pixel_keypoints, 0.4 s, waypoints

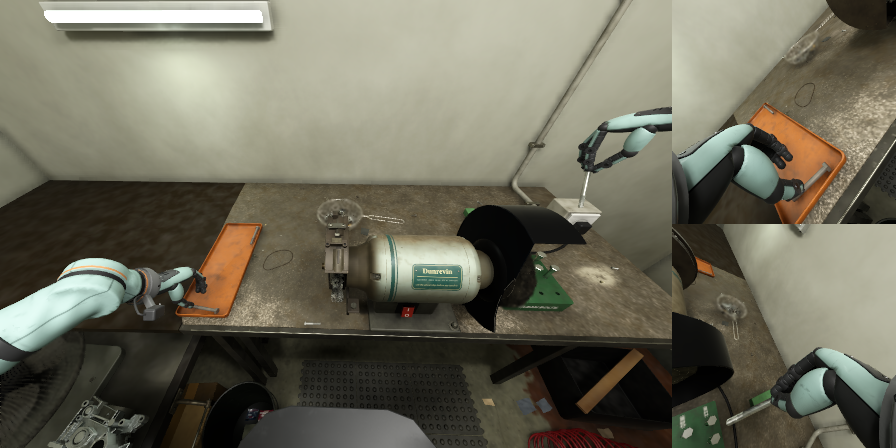R 481 -108 419, -1 72 69, -46 -62 64, 0, tips 12 35 103, 17 41 104, 3 50 107. L -328 169 523, 6 76 65, -20 65 -74, 25, tips 12 -21 105, 18 -58 105, 3 -58 105. Base. Head 2 40. Camera 549, 0 -73 -68

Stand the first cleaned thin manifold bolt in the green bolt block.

R832408546776496534763487534t502510496i500495498m501493497 L332557500352621495367592505t500499500i501499500m500501500 B500500500
